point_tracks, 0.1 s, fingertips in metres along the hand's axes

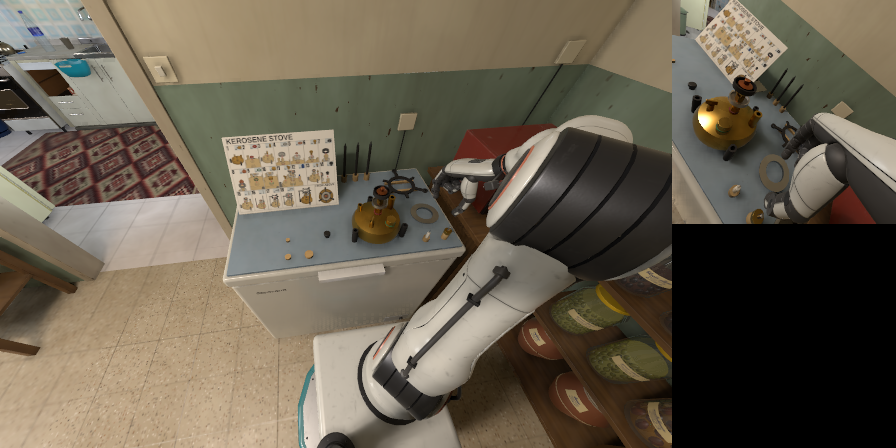R 366 -75 749, -2 62 78, -48 -69 54, 43, tips 21 21 177, 22 107 178, 9 62 106, -14 57 94, -30 55 84. Base. Head -8 50. Camera 708, 0 -64 -77
0: (461.0, 171.8, 0.655)
1: (451.7, 206.6, 0.732)
2: (437.8, 194.6, 0.766)
3 thumb: (0.021, 0.021, 0.177)
4 index: (0.022, 0.107, 0.178)
5 middle: (0.009, 0.062, 0.106)
6 ring: (-0.014, 0.057, 0.094)
7 little: (-0.030, 0.055, 0.084)
base: (0.000, 0.000, 0.000)
head: (-0.141, 0.872)

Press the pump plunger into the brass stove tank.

0: (464.7, 180.5, 0.668)
1: (454.2, 213.0, 0.748)
2: (442.2, 202.4, 0.777)
3 thumb: (0.021, 0.025, 0.177)
4 index: (0.022, 0.104, 0.178)
6 ring: (-0.014, 0.058, 0.094)
7 little: (-0.030, 0.055, 0.085)
